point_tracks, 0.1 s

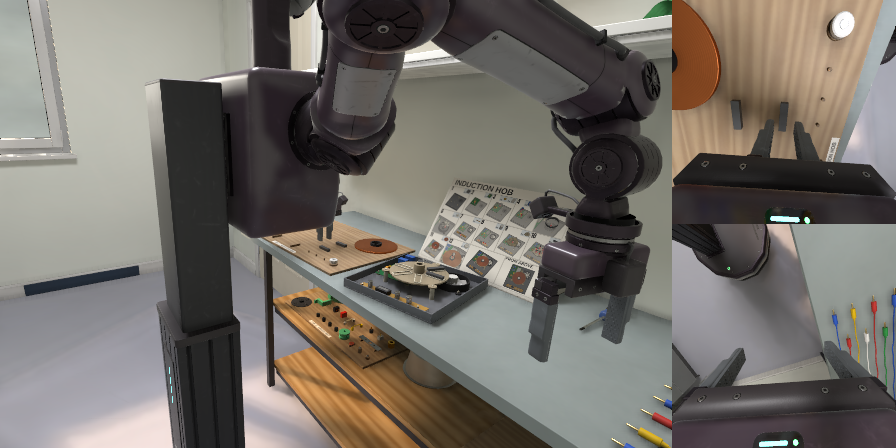R 290 139 466, -2 96 27, 94 -7 33, 110. L -40 43 1347, -2 96 27, -79 15 -59, 27. Base. Camera 466, 2 -96 -27
0: (596.6, 243.8, 0.434)
1: (534.9, 348.4, 0.445)
2: (614.6, 329.8, 0.488)
10: (324.1, 201.6, 1.315)
11: (318.0, 236.6, 1.333)
12: (329.0, 234.3, 1.361)
base: (0.000, 0.000, 0.000)

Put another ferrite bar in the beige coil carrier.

0: (596.3, 243.7, 0.434)
1: (534.6, 348.2, 0.445)
2: (614.3, 329.6, 0.488)
10: (324.3, 201.7, 1.315)
11: (318.1, 236.6, 1.333)
12: (329.1, 234.4, 1.361)
